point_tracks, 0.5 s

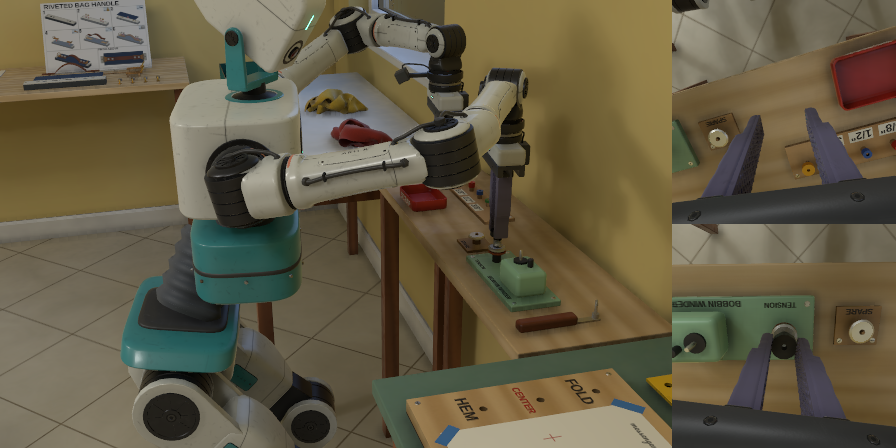R 295 7 1451, 3 92 38, -5 -38 92, 25. L 217 -110 1627, 3 92 38, -7 -38 92, 46. Base. Camera 648, -3 -92 -38
0: (500.8, 163.7, 1.405)
1: (500.6, 231.5, 1.430)
2: (494.7, 222.0, 1.472)
10: (443.3, 111.2, 1.581)
11: (438.8, 163.8, 1.658)
12: (445.1, 174.1, 1.597)
base: (0.000, 0.000, 0.000)

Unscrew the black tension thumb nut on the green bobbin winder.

0: (500.6, 163.8, 1.404)
1: (510.3, 230.6, 1.433)
2: (483.8, 222.9, 1.469)
10: (443.1, 111.2, 1.581)
11: (438.7, 163.7, 1.658)
12: (444.9, 174.1, 1.597)
